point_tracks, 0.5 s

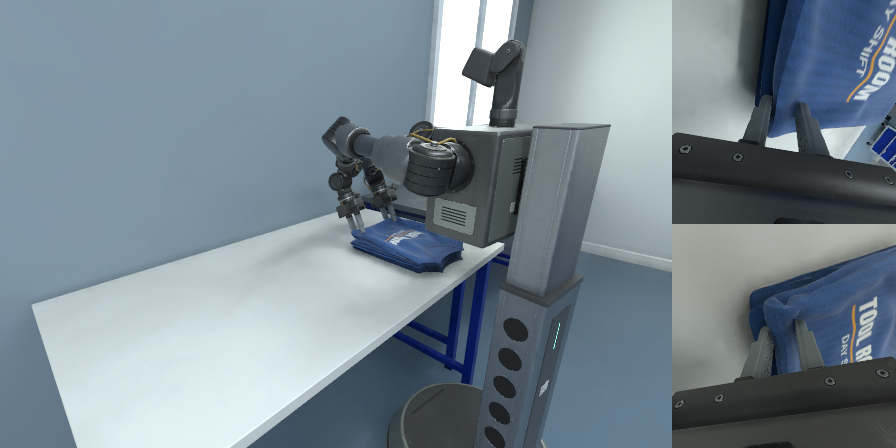R 235 -16 1467, 35 94 -2, 63 -26 -73, 26. L 90 28 1339, 35 94 -2, 63 -25 -73, 28. Base. Camera 531, -1 -95 -33
0: (380.0, 193.0, 1.470)
1: (386.0, 220.7, 1.484)
2: (394.1, 217.8, 1.450)
10: (347.3, 201.4, 1.341)
11: (362.3, 228.7, 1.321)
12: (353.9, 231.7, 1.356)
base: (0.000, 0.000, 0.000)

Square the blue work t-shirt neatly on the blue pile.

0: (380.7, 189.9, 1.463)
1: (381.9, 218.2, 1.496)
2: (394.0, 216.0, 1.448)
10: (347.7, 198.0, 1.335)
11: (362.0, 226.6, 1.320)
12: (349.9, 228.6, 1.368)
